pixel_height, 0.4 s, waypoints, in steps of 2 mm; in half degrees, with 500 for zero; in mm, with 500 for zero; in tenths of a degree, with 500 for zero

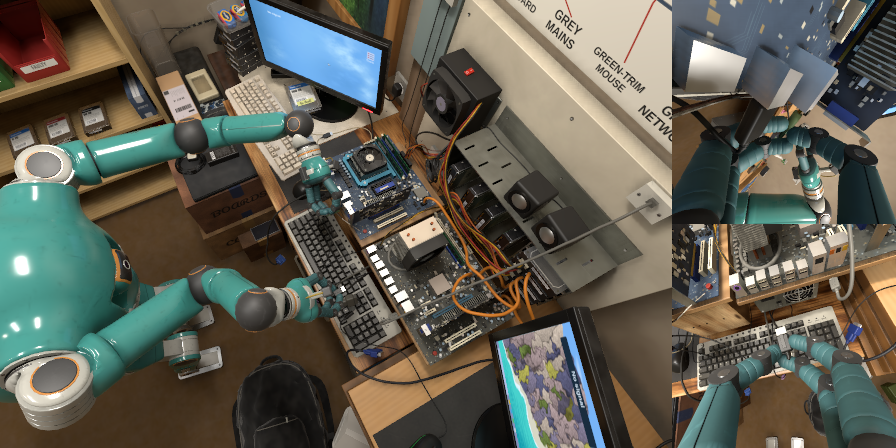R 6 806 194, 57 76 31, 31 15 -94, 0, tips 0 -10 145, 12 13 146, -12 0 144. L -1 809 394, 33 47 -82, 61 -77 -20, 0, tips 0 11 131, 12 -4 133, -12 2 129. Base. Camera 1776, 2 91 42, 100 -2 0

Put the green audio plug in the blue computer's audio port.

R332292485t500519490i500485494m500491495 L330214482498501499501t500493496i500507496m500500499 B500500500
